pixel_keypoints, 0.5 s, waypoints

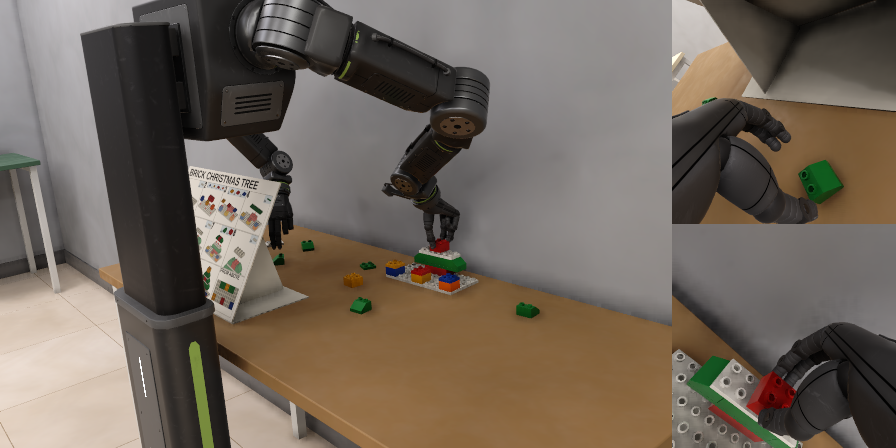R 235 39 1457, 8 96 26, 75 -23 62, 26, tips 12 18 105, 19 56 105, 5 56 105, -8 35 47, -18 35 43. L -151 44 1645, 8 96 25, -6 -25 97, 56, tips 12 -5 104, 20 -74 105, 6 -74 106, -9 -34 56, -18 -33 50. Base. Camera 506, -8 -96 -25

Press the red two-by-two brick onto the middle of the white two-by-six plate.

R598446500596525503604520497t502527491i498486496m500487495r500500500l500500501 L436456500441519498440529503t500500500i500500500m500501500r500500500l500500500 B500500500
